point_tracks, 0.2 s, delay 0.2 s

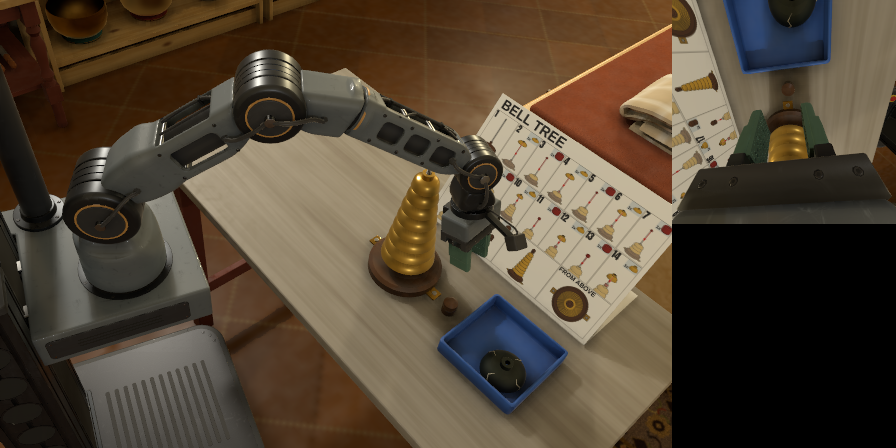R 232 53 1086, 9 78 62, -72 48 -50, 39. Base. Camera 1734, 8 -67 -74
0: (471.2, 198.3, 1.012)
1: (478.0, 244.9, 1.101)
2: (457.5, 262.1, 1.072)
base: (0.000, 0.000, 0.000)

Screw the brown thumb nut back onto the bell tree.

0: (473.0, 241.8, 1.060)
1: (467.5, 275.8, 1.163)
2: (447.3, 292.3, 1.134)
